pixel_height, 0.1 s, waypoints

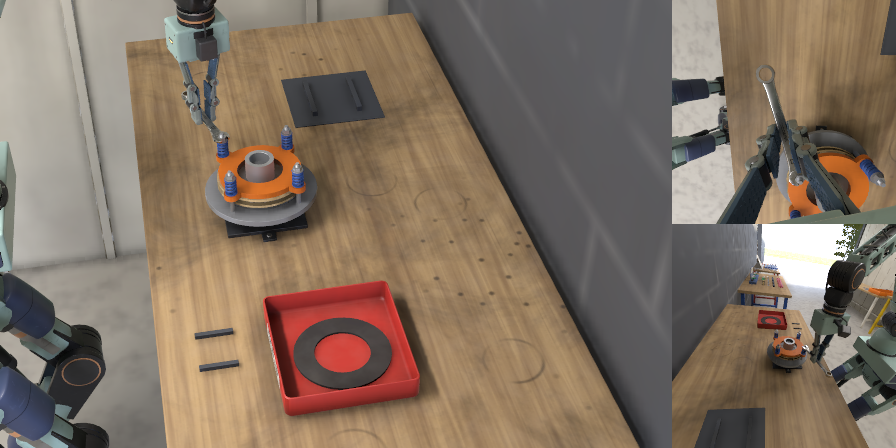R -245 1094 1676, -2 100 -1, 89 2 46, 12. Base. Camera 1231, 0 63 78, 100 1 0

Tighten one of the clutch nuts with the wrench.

R207109137501507499488 B500501500
